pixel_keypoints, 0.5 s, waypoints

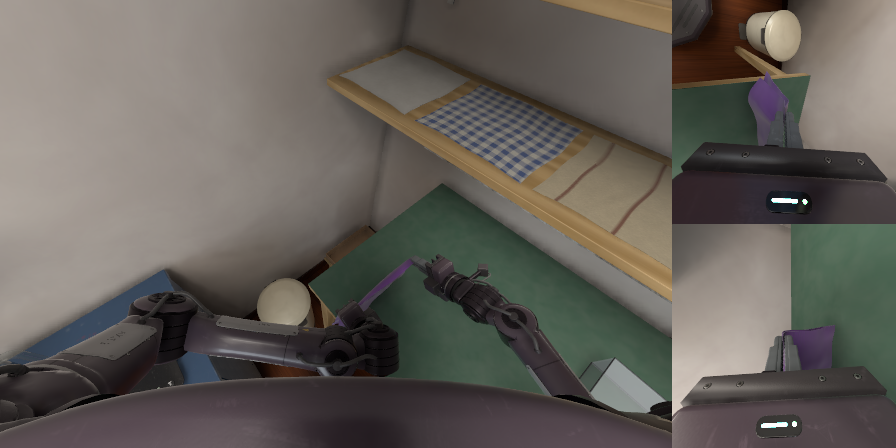R 227 106 759, -44 -33 84, 37 78 50, 3. L 31 226 669, -21 5 98, -56 -83 -8, 2. Base. Head 0 54. Camera 821, 0 -58 -82

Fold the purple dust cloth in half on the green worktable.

R626619504591592522596604516 L546706531526676526533690521 B500500500 E501500
